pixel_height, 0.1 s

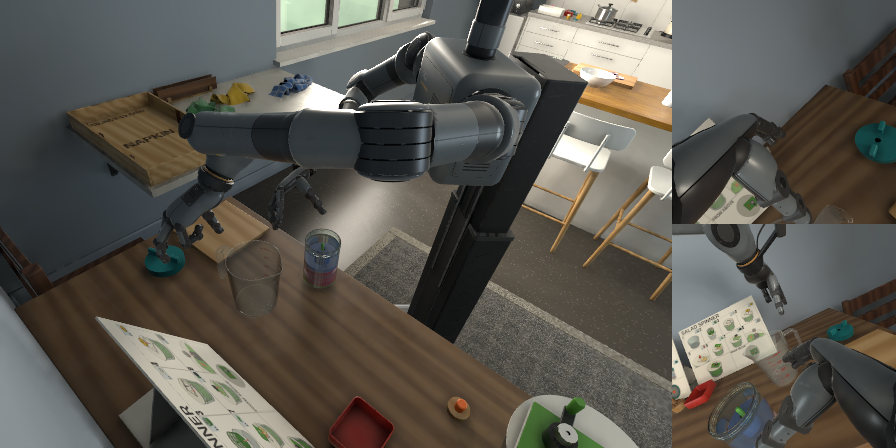R -32 604 719, 38 50 -78, -91 4 -42, 96, tips 17 -13 122, 29 105 124, 6 107 125, -18 107 121. L -240 548 549, 1 100 0, 74 -1 68, 96, tips 17 12 122, 29 -106 124, 6 -107 125, -13 -40 66. Base. Camera 747, 6 65 75, 100 -10 0

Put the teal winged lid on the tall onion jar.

R304220122492493500500t500501500i500501500m500500500r500500500 L181236178500512501500t500500500i500500500m500500500r500500500 B500500500
